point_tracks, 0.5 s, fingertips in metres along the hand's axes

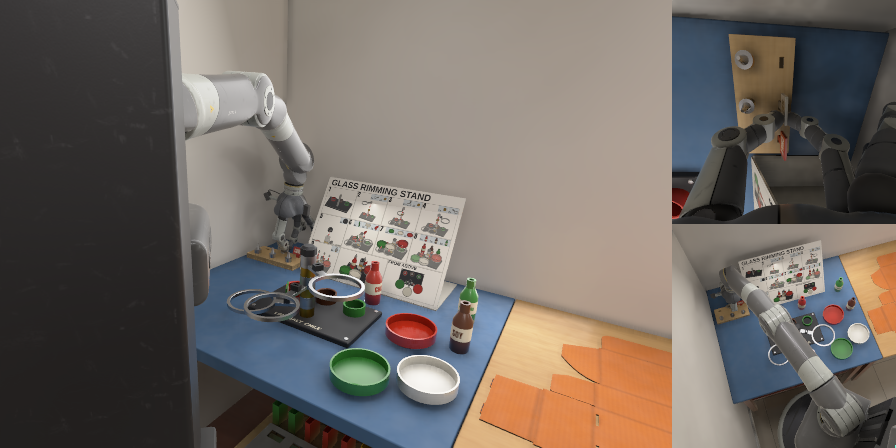R -155 64 1325, -15 91 39, 52 -26 81, 1, tips 0 -12 176, 30 125 157, 0 12 179, -30 124 157. Base. Camera 499, 5 -96 -29
0: (290.2, 208.2, 1.278)
1: (284.2, 244.2, 1.316)
2: (288.3, 242.2, 1.333)
3 thumb: (0.000, -0.012, 0.176)
4 index: (0.030, 0.125, 0.157)
5 middle: (0.000, 0.012, 0.179)
6 ring: (-0.030, 0.124, 0.157)
base: (0.000, 0.000, 0.000)

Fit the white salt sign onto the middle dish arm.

0: (289.5, 207.2, 1.275)
1: (283.6, 243.2, 1.313)
2: (287.5, 241.3, 1.329)
3 thumb: (0.000, -0.006, 0.174)
4 index: (0.030, 0.110, 0.169)
5 middle: (0.000, 0.003, 0.175)
6 ring: (-0.030, 0.110, 0.169)
